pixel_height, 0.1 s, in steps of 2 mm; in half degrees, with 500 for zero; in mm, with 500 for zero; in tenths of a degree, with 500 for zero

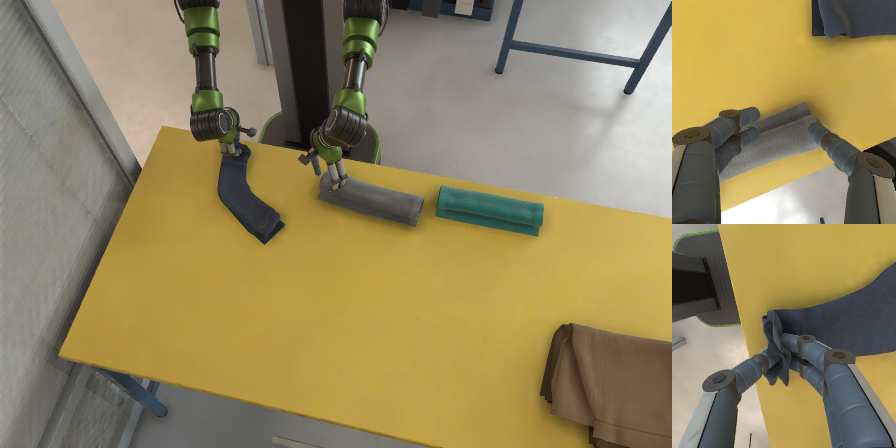R -334 1491 1053, 2 100 8, -23 8 -97, 0, tips 0 -10 145, 12 4 146, -12 5 147. L -71 1395 884, -5 98 -20, -63 13 77, 49, tips 0 33 145, 12 -33 146, -12 -33 146. Base. Camera 2328, -3 88 47, 100 3 0

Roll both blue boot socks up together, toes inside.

R234149416504500498500t500516492i500488494m500487494 L325177466t500500500i500500500m500500500
